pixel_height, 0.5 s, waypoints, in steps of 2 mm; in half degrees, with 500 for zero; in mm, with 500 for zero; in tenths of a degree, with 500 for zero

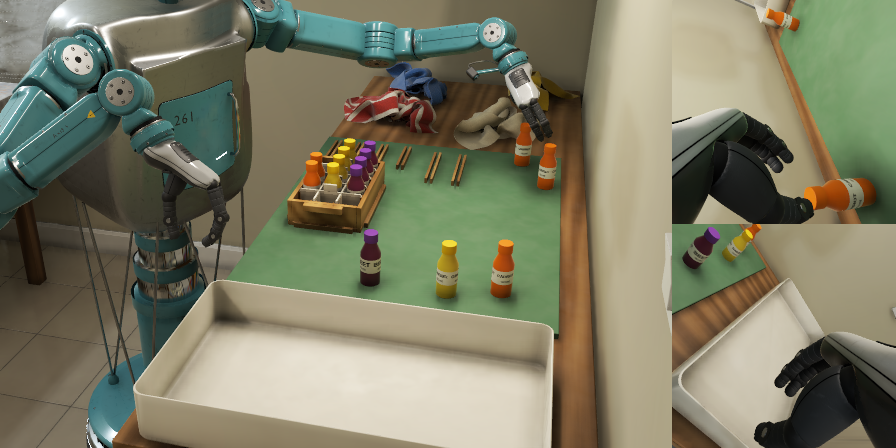R -212 559 1060, -8 97 -25, 96 0 -29, 42, tips 15 18 124, 21 75 126, 4 75 126. L 436 610 1634, 49 87 2, -4 0 100, 42, tips 15 -18 125, 22 -75 125, 4 -75 126. Base. Camera 1560, 0 46 89, 100 0 0

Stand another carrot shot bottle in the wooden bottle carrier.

R191232501500500500501t500500500i500500500m500500500 L550133470500494499501t500500500i500500500 B499500500
